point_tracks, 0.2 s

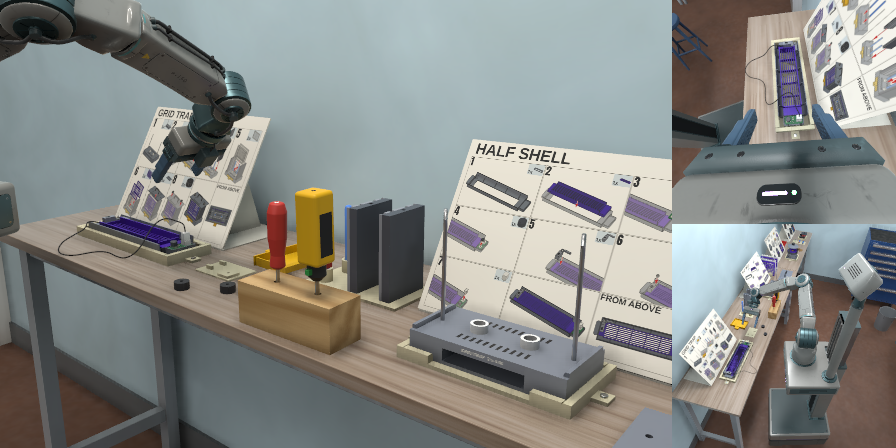R -305 -100 1360, -53 53 66, 68 -20 70, 80. Base. Camera 442, -1 -96 -26
0: (202.4, 132.9, 1.281)
1: (154.8, 174.8, 1.325)
2: (198.3, 167.2, 1.396)
base: (0.000, 0.000, 0.000)

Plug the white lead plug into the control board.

done
